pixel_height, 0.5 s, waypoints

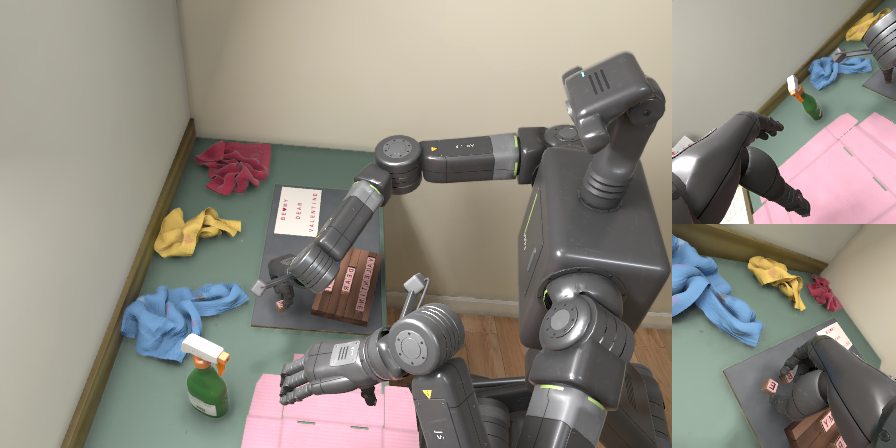R -41 961 749, 0 100 0, -48 0 88, 16, tips 15 25 125, 15 69 125, 6 43 74, -10 40 66, -22 39 59. L 51 739 411, 0 100 0, 98 0 -22, 96, tips 15 12 123, 21 -106 124, 4 -106 125, -13 -107 122, -28 -104 102. Base. Camera 1014, 6 70 71, 100 -8 0

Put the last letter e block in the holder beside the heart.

R281302029500500500501t500499500i500500500m500500500r500500500l501500499 L330388275500500500500 B500500500
